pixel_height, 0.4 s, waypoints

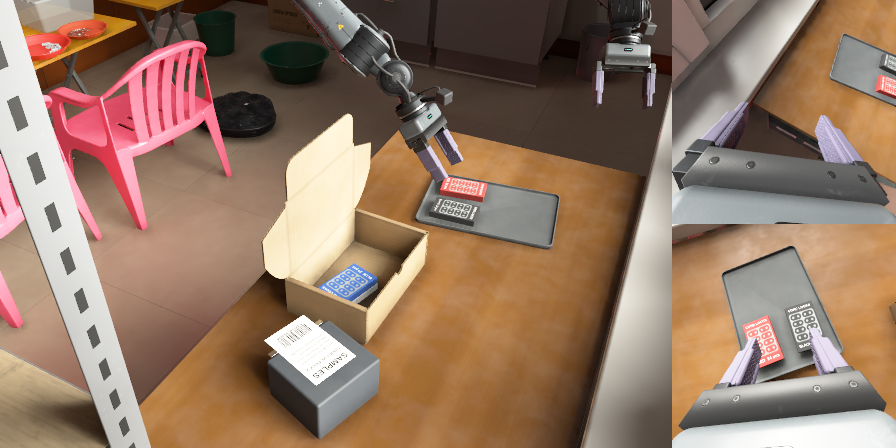R 223 676 1103, 53 78 -34, -52 -1 -85, 68. L 623 614 1267, -9 74 -66, -99 0 13, 94. Base. Camera 761, 0 60 80, 100 1 0

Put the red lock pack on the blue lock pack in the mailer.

R451161073502475500500 L621100147 B500500500
